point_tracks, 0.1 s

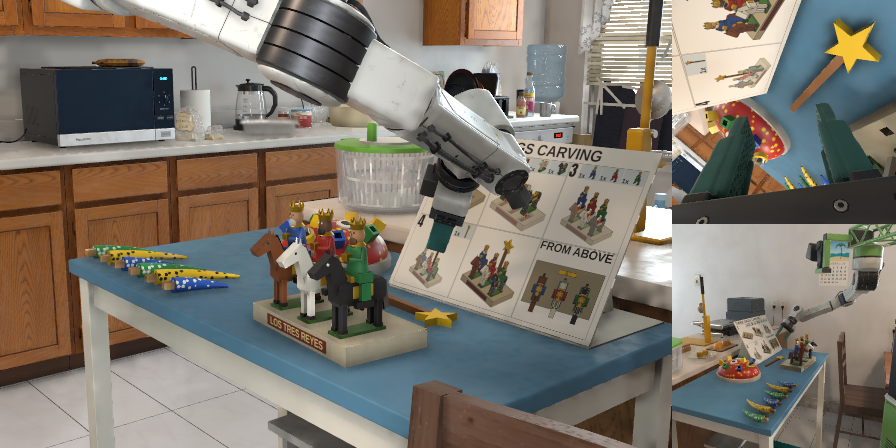R 158 6 1256, -10 60 80, -28 75 -60, 52. Base. Camera 403, 0 -98 -20
0: (457.6, 175.8, 1.161)
1: (445.2, 209.1, 1.278)
2: (435.6, 245.5, 1.235)
base: (0.000, 0.000, 0.000)

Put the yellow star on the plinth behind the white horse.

0: (462.4, 186.5, 1.169)
1: (446.8, 218.7, 1.286)
2: (427.7, 250.7, 1.244)
